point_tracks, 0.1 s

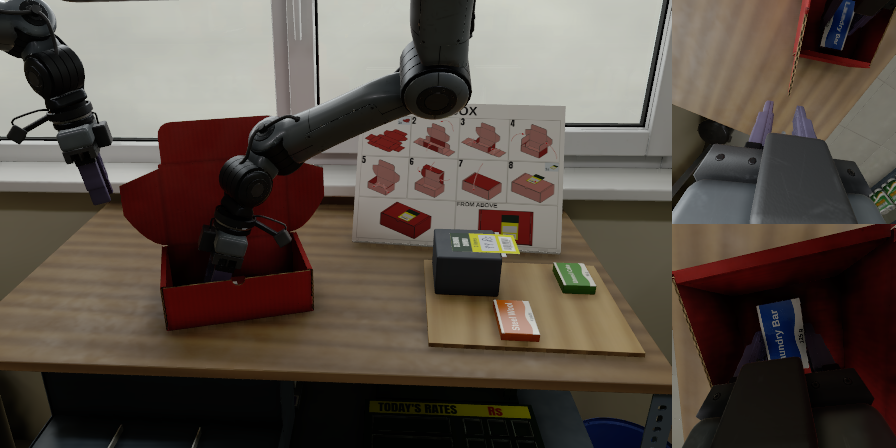R -214 117 1070, -32 90 30, -24 -38 89, 55. L -400 -54 1053, 18 88 44, 23 40 -89, 30. Base. Camera 561, -1 -91 -41
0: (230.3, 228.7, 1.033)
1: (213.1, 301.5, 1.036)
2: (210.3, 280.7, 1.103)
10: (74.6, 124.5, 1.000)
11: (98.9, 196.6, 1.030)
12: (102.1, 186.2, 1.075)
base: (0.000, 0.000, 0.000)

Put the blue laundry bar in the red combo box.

0: (230.8, 228.4, 1.033)
1: (213.9, 303.2, 1.030)
2: (210.6, 278.5, 1.109)
10: (74.6, 124.5, 1.000)
11: (98.9, 196.6, 1.030)
12: (102.2, 186.3, 1.075)
